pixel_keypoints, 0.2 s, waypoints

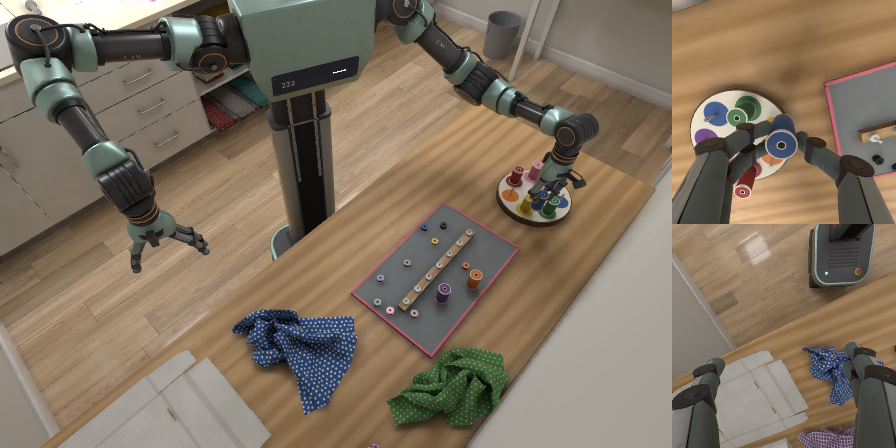R -366 72 947, 3 60 80, 93 -31 19, 126, tips 0 -75 146, 12 74 147, -12 74 147. L 574 -77 1192, 3 60 80, -89 38 -25, 22, tips 0 19 145, 12 -21 147, -12 -19 147. Base. Camera 1056, -3 -61 -80

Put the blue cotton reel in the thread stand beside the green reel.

R315498500302563500367532500 L734398513713446514721441510t500487495i500511497m500511496 B500500500
